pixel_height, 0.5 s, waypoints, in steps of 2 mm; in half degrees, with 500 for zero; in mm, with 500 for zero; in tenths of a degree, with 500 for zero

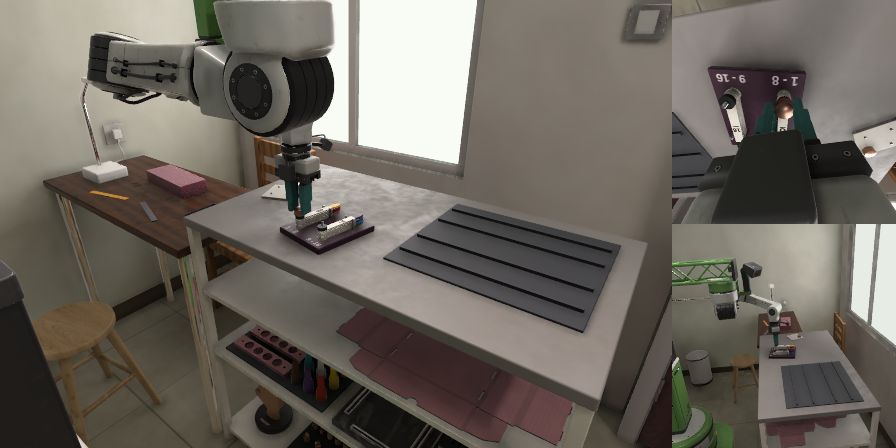R -91 403 926, 0 100 0, -81 0 58, 27. Base. Camera 1321, -1 44 90, 100 1 0

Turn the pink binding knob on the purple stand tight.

R298206459500468500515 B500500500
